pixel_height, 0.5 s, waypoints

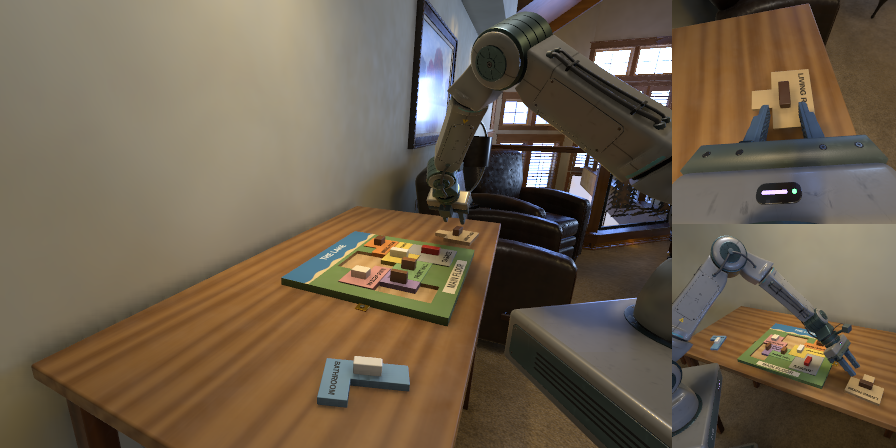R 360 273 1028, 41 70 59, 83 -1 -56, 39. Camera 347, 0 27 96, 100 -1 0

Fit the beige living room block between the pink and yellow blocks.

R456228031
